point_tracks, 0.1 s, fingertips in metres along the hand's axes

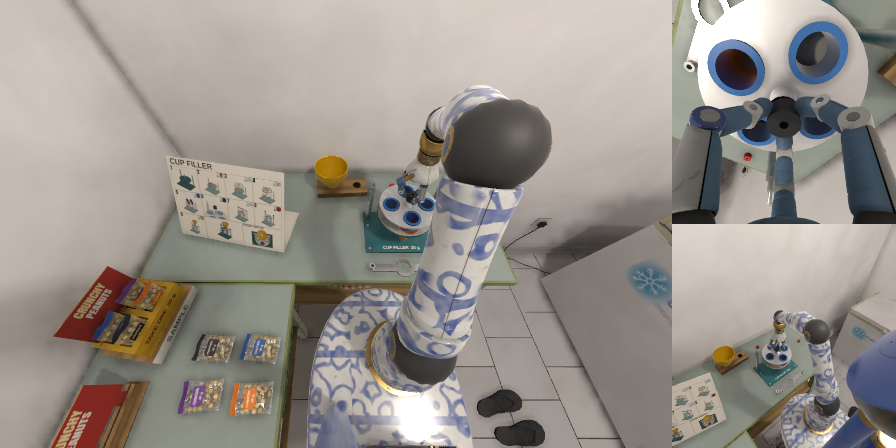R 247 -91 728, 0 56 83, -10 -82 56, 26, tips 0 -21 146, 18 10 146, -18 11 147. Base. Camera 757, 0 -57 -82
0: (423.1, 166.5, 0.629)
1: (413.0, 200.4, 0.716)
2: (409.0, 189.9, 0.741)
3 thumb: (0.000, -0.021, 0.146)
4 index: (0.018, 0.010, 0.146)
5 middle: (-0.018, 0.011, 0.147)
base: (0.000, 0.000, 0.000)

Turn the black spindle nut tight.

0: (423.1, 166.5, 0.630)
1: (409.9, 198.3, 0.721)
2: (412.1, 191.9, 0.736)
3 thumb: (0.000, -0.009, 0.141)
4 index: (0.001, 0.003, 0.138)
5 middle: (-0.002, 0.001, 0.138)
